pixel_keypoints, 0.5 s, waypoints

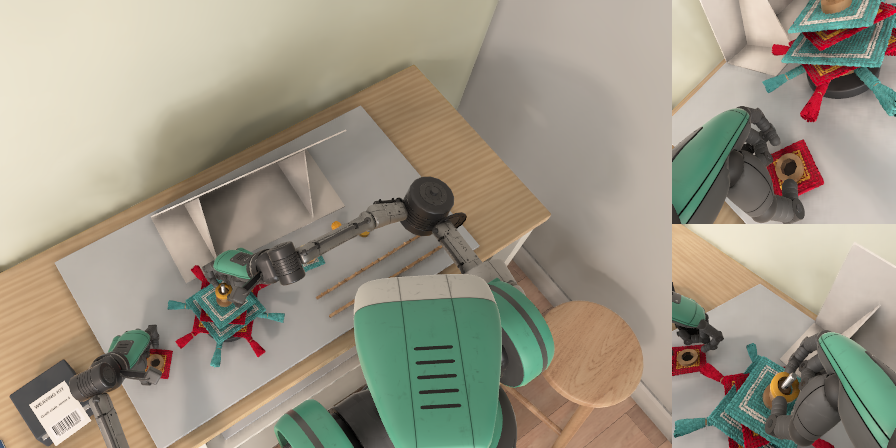R -230 141 1399, -27 64 71, -76 -60 25, 16, tips 17 25 107, 17 67 108, 6 45 63, -10 42 56, -22 42 51. L -380 286 1445, 18 49 85, -5 87 -49, 27, tips 16 -18 107, 16 -76 107, 6 -44 74, -10 -40 66, -22 -39 59. Base. Camera 2261, 8 -47 -88

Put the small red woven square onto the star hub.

R397558520391615520384605518t500511496i502488495m500500500r500500500l500500500 L298677512320718513323692510t500497500i501508500m500500500r500500499l500500499 B500500500
